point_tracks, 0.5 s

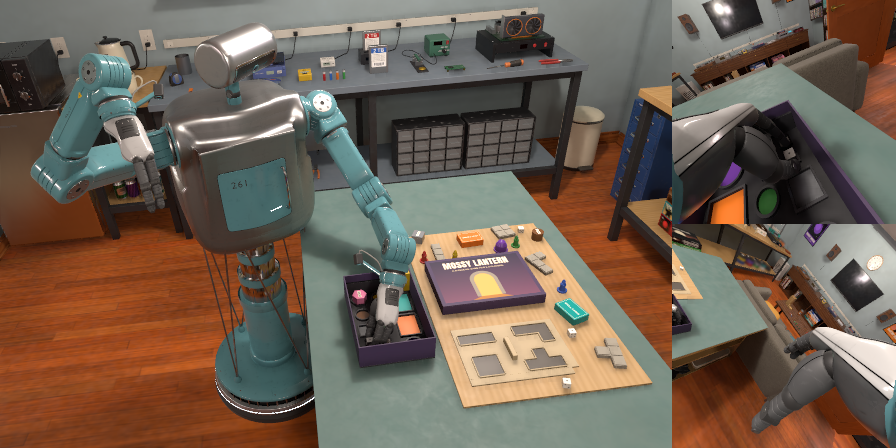R -347 -65 1005, 6 83 56, 44 48 -76, 96, tips 15 -12 123, 21 106 124, 4 106 125. L 82 272 1268, -33 83 46, -13 -52 84, 14, tips 15 -27 124, 16 -68 125, 7 -44 72. Base. Camera 958, -6 -83 -56
0: (132.8, 129.0, 0.938)
1: (144.9, 175.6, 1.049)
2: (155.7, 202.2, 0.961)
3: (0.015, -0.012, 0.123)
4: (0.021, 0.106, 0.124)
5: (0.004, 0.106, 0.125)
10: (389.1, 299.2, 1.213)
11: (368.5, 332.8, 1.282)
12: (371.2, 342.8, 1.253)
13: (0.015, -0.027, 0.124)
14: (0.016, -0.068, 0.125)
15: (0.007, -0.044, 0.072)
base: (0.000, 0.000, 0.000)

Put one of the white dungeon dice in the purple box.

0: (132.8, 129.0, 0.938)
1: (144.9, 175.5, 1.049)
2: (155.8, 202.1, 0.961)
10: (389.3, 287.6, 1.194)
11: (368.2, 321.8, 1.265)
12: (371.2, 332.8, 1.233)
13: (0.015, -0.024, 0.125)
15: (0.006, -0.044, 0.074)
